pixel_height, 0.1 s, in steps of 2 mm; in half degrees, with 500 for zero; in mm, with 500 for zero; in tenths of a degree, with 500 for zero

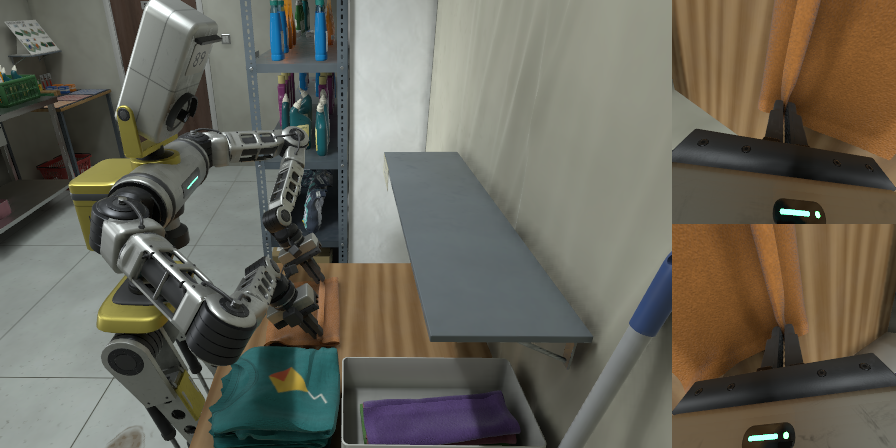R -53 699 832, 52 85 11, 85 -53 2, 5. L -55 698 1058, 52 85 -7, -86 52 -1, 5. Base. Camera 1559, 0 45 89, 100 1 0

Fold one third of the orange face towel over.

R315332428500500499502 L318278429501500499502 B500500500
